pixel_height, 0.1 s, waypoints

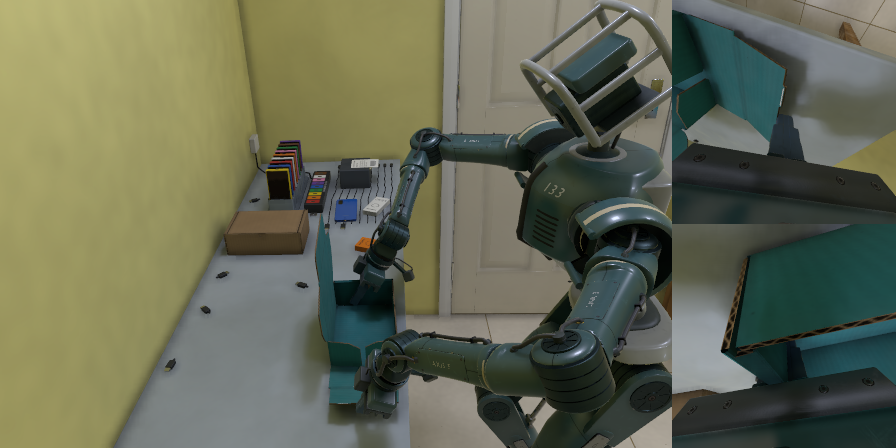R -12 851 1171, -49 87 2, -5 0 -100, 9. L -8 831 787, -37 89 28, -9 26 -96, 0. Base. Camera 874, -3 48 88, 100 7 0

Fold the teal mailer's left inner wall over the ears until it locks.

R354299017500500501501 L361402047511499498500 B500500500
